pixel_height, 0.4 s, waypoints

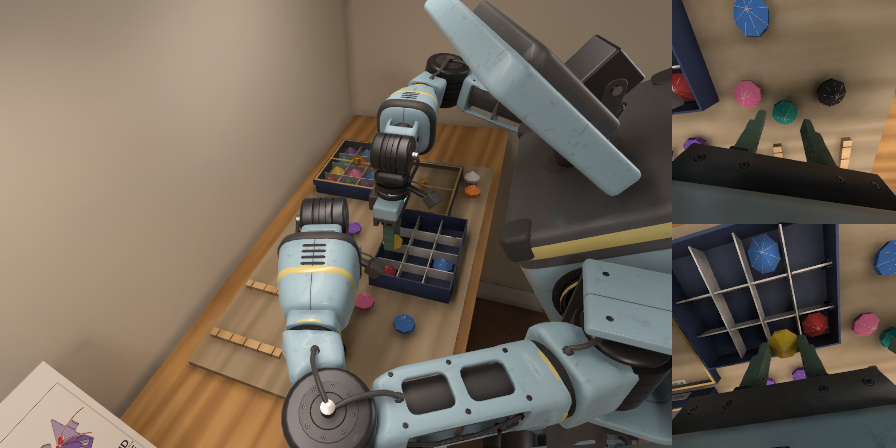R 68 610 658, -1 100 -1, -37 -1 -93, 38. L -52 626 503, 1 100 0, -67 1 -74, 49. Base. Camera 693, -6 65 76, 100 9 0

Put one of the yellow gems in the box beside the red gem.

R392245057500500500498 L336310039500498500500 B500500500
